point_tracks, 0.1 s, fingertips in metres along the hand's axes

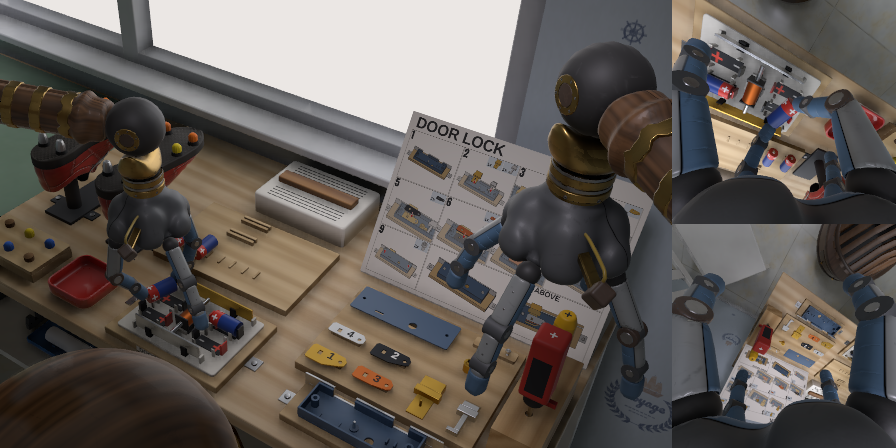R 217 110 846, -5 79 61, -71 -45 54, 195, tips 0 -110 179, 109 0 179, 0 109 179, -109 0 179. L -284 93 1263, -2 81 59, -75 37 -54, 43, tips 0 30 178, 123 0 174, 0 -32 178, -123 0 173. Base. Camera 936, 5 -79 -61
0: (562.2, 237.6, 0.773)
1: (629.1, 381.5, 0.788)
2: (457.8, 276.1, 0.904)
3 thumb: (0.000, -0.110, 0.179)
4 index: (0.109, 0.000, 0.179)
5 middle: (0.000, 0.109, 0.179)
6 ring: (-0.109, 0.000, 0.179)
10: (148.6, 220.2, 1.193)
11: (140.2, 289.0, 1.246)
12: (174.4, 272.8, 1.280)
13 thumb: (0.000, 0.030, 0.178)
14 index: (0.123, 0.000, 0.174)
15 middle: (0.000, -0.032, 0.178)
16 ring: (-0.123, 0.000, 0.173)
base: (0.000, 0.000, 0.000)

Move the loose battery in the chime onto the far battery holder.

0: (562.4, 237.9, 0.773)
1: (629.1, 381.7, 0.788)
2: (457.9, 276.2, 0.904)
10: (149.9, 214.3, 1.186)
11: (145.3, 281.3, 1.244)
12: (173.6, 271.2, 1.266)
13 thumb: (0.000, 0.017, 0.172)
14 index: (0.118, 0.000, 0.176)
15 middle: (0.000, -0.012, 0.168)
16 ring: (-0.117, 0.000, 0.176)
base: (0.000, 0.000, -0.001)
